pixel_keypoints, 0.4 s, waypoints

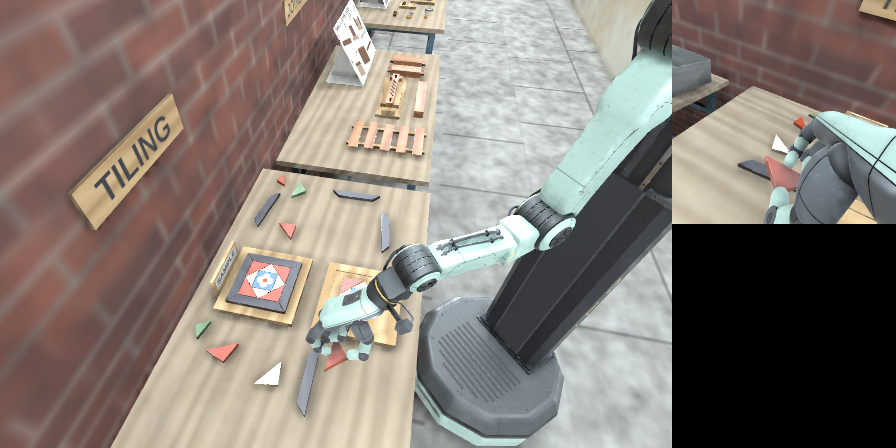R 5 274 803, -7 89 46, -98 -14 12, 18, tips 23 30 129, 23 80 131, 8 54 77, -13 52 68. Base. Camera 894, 0 -68 -74

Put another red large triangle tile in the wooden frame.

R537569526528639527519631531t500509497i502490496m500500500r500500500 B500500500
